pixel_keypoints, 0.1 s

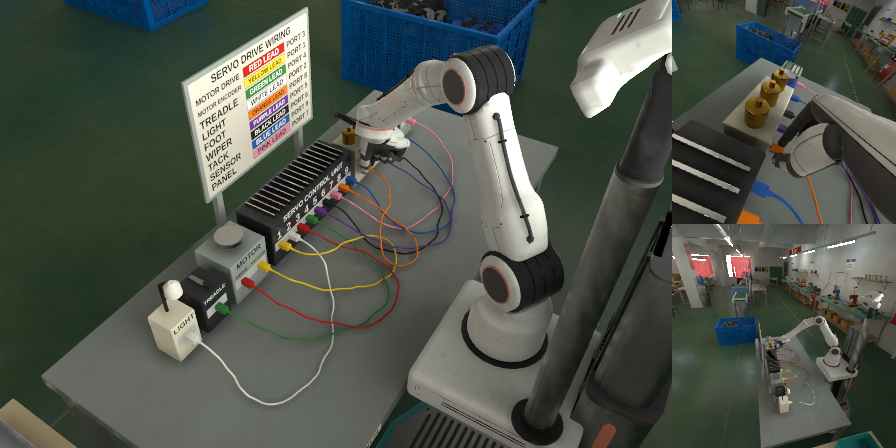R 92 -167 1695, -21 62 76, 54 -57 62, 2, tips 21 50 177, 23 84 178, 9 62 105, -14 57 94, -30 56 84. Base. Camera 1095, -1 -74 -67

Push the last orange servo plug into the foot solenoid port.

R543363500531412502533408499t502523491i504476491m500500495r500500496l501501496 B500500500
